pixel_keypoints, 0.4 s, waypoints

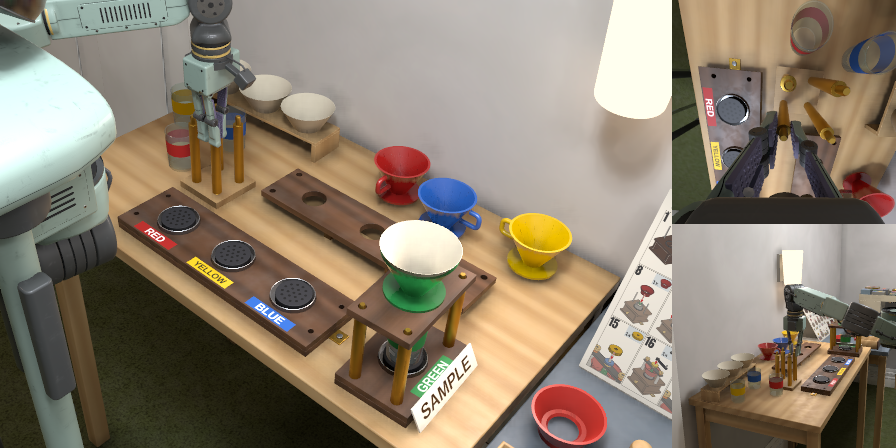R -211 -163 1395, -6 78 63, 58 -49 66, 16. Base. Camera 906, 6 -78 -62

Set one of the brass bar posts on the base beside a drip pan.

R382244464380346467389335465 B500500500
